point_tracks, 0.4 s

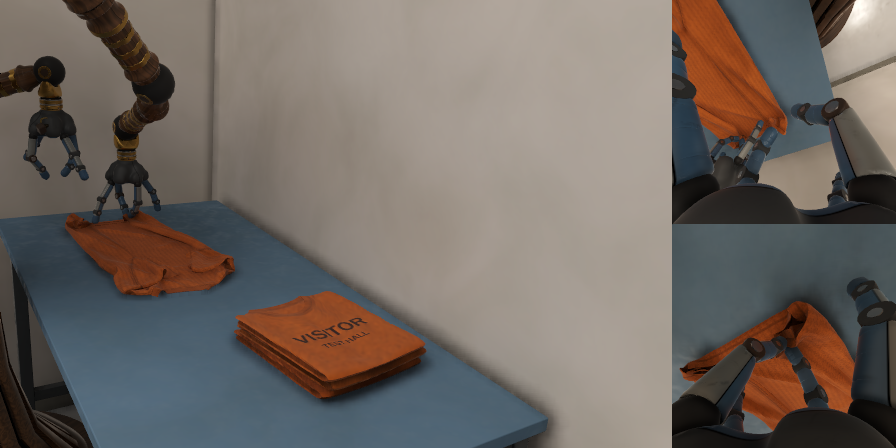R -681 -36 2150, -7 95 29, 77 24 -59, 0, tips 0 -7 179, 115 0 177, 4 11 177, -116 0 177. L -803 -148 1878, -7 95 30, -60 20 -78, 35, tips 0 27 179, 146 0 158, 0 -28 179, -146 0 157. Base. Camera 1489, 7 -95 -30
0: (126.1, 176.3, 2.115)
1: (125.1, 211.3, 2.156)
2: (128.7, 212.7, 2.144)
3: (0.000, -0.007, 0.179)
4: (0.115, 0.000, 0.177)
5: (0.004, 0.011, 0.177)
6: (-0.116, 0.000, 0.177)
10: (51.7, 129.3, 1.843)
11: (44.9, 172.4, 1.857)
12: (62.8, 169.8, 1.900)
13: (0.000, 0.027, 0.179)
14: (0.146, 0.000, 0.158)
15: (0.000, -0.028, 0.179)
16: (-0.146, 0.000, 0.157)
base: (0.000, 0.000, 0.000)

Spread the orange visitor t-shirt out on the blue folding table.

0: (124.7, 176.7, 2.114)
1: (123.7, 211.8, 2.155)
2: (127.2, 213.2, 2.143)
3: (0.000, 0.024, 0.156)
5: (0.000, -0.026, 0.147)
10: (51.7, 129.3, 1.842)
11: (44.9, 172.4, 1.857)
12: (63.0, 169.8, 1.900)
16: (-0.145, 0.000, 0.158)
